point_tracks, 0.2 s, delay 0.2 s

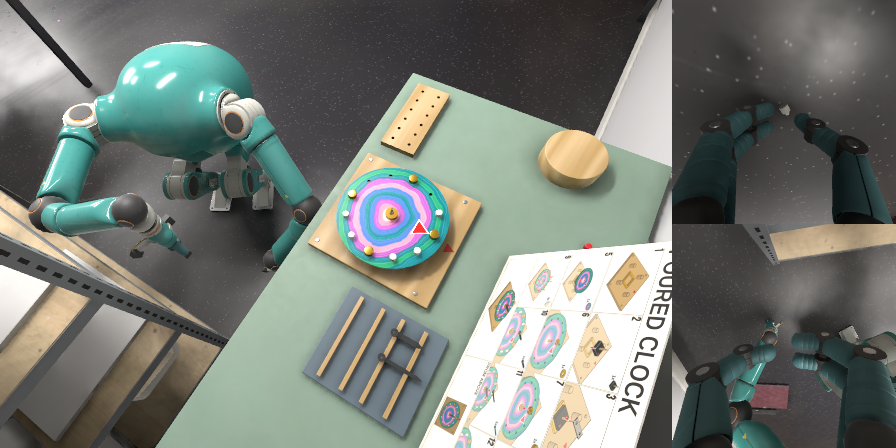R -424 68 1075, 12 42 90, -81 -49 33, 15, tips 0 -17 130, 12 15 130, -12 16 130. L -186 217 1630, 17 38 91, 5 -93 38, 22, tips 0 20 146, 12 -19 147, -12 -19 146. Base. Camera 1594, -10 -42 -90
0: (156.4, 230.3, 0.967)
1: (183.9, 251.3, 1.069)
2: (175.1, 244.7, 1.081)
3: (0.000, -0.017, 0.130)
4: (0.012, 0.015, 0.130)
5: (-0.012, 0.016, 0.130)
10: (281.5, 267.6, 1.521)
11: (290.5, 270.6, 1.638)
12: (289.5, 280.5, 1.622)
13: (0.000, 0.020, 0.146)
14: (0.012, -0.019, 0.147)
15: (-0.012, -0.019, 0.146)
base: (0.000, 0.000, 0.000)

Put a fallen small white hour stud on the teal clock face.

0: (156.2, 231.0, 0.968)
1: (183.8, 251.9, 1.070)
2: (174.9, 245.2, 1.082)
4: (0.012, 0.016, 0.131)
5: (-0.012, 0.016, 0.131)
10: (282.2, 268.9, 1.535)
11: (290.5, 271.7, 1.653)
12: (290.4, 281.6, 1.636)
14: (0.012, -0.018, 0.147)
15: (-0.012, -0.019, 0.147)
